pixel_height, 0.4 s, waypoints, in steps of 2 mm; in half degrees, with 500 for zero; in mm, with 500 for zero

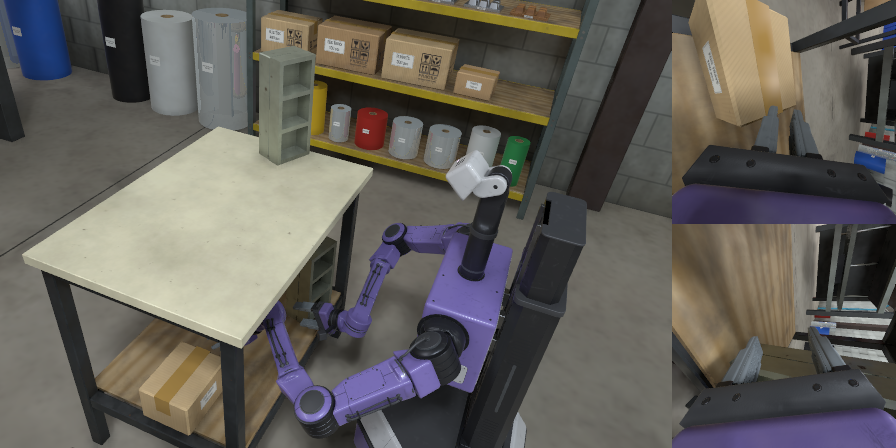R -8 1245 1259, -83 34 44, -35 -93 4, 65. L -249 1166 1054, -76 64 7, -51 -67 54, 20. Camera 1366, 5 57 82, 100 -8 0

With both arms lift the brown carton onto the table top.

R276309060483499476500 L165378086462465484500
